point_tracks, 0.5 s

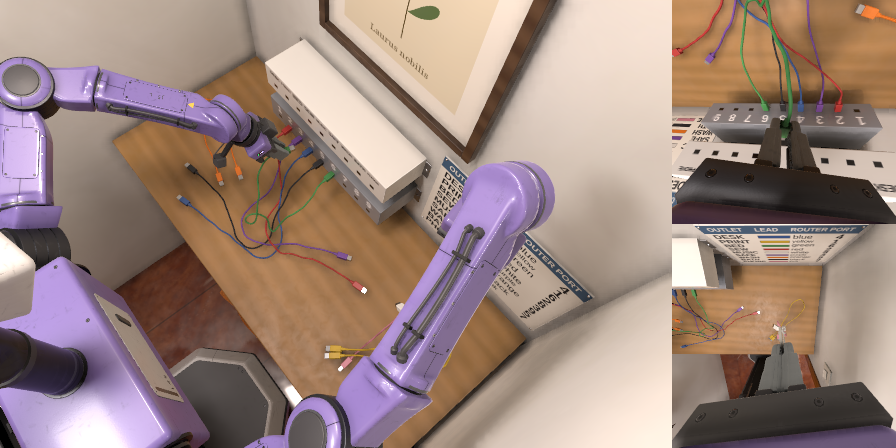R 188 51 719, 1 38 93, 76 59 -25, 4. L -132 -173 1149, 45 17 88, -41 -83 37, 14. Base. Camera 1220, 1 -40 -91
0: (484.3, 227.6, 0.608)
1: (455.7, 252.7, 0.722)
2: (469.0, 262.6, 0.716)
10: (248.3, 132.8, 1.044)
11: (276.5, 144.1, 1.156)
12: (281.8, 155.3, 1.143)
base: (0.000, 0.000, 0.000)

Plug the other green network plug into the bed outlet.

0: (484.4, 227.6, 0.608)
1: (456.8, 253.5, 0.721)
2: (468.1, 261.8, 0.716)
10: (250.5, 102.9, 1.059)
11: (274.8, 114.4, 1.173)
12: (279.8, 119.9, 1.166)
